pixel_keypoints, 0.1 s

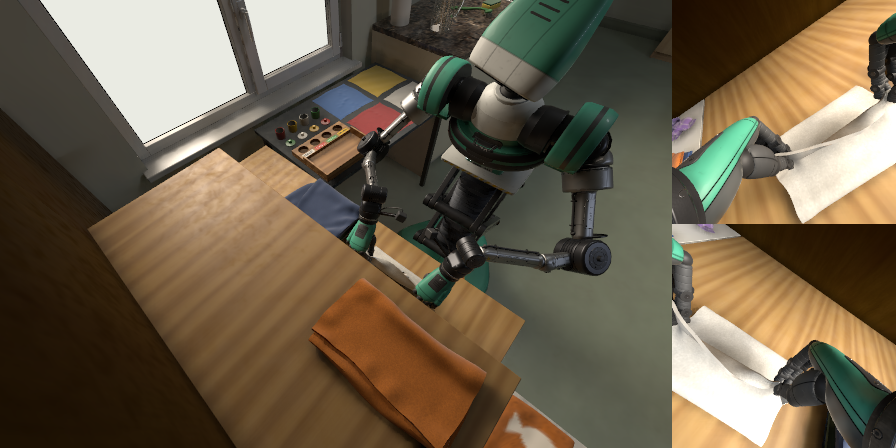R 108 105 990, 26 58 78, -61 72 -33, 0, tips 15 38 126, 21 52 126, 5 51 127, -13 47 121, -27 49 109. L 250 204 906, 2 41 91, 73 -63 27, 0, tips 15 -42 126, 22 -53 126, 4 -50 127, -11 -42 119, -28 -49 109. Base. Camera 949, -6 -58 -81

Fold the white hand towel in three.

R520526499532547501528555503t507548470i497474486m501484491r500500500l500501500 L588597500582601502578608504t507451470i496530484m502516491r500500500l500500500
